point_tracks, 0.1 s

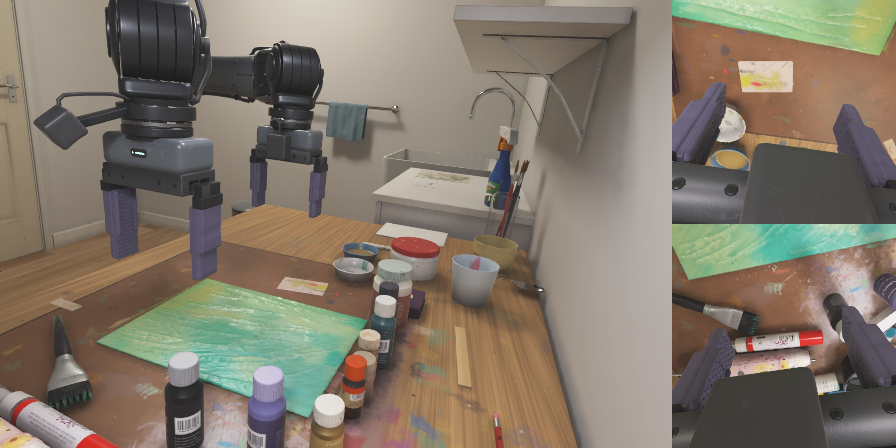R -181 32 429, -8 96 28, 93 18 -32, 94. L -82 -34 679, -9 95 29, -93 -18 32, 94. Base. Camera 332, 8 -95 -29
0: (157.5, 136.9, 0.395)
1: (120.6, 242.9, 0.447)
2: (207.5, 264.7, 0.411)
10: (289.3, 128.8, 0.645)
11: (255.4, 197.1, 0.697)
12: (316.8, 208.5, 0.661)
base: (0.000, 0.000, 0.000)

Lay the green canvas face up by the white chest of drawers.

0: (157.7, 141.1, 0.396)
1: (120.9, 246.3, 0.449)
2: (207.5, 268.4, 0.412)
10: (289.2, 130.7, 0.646)
11: (255.3, 198.9, 0.698)
12: (316.7, 210.3, 0.662)
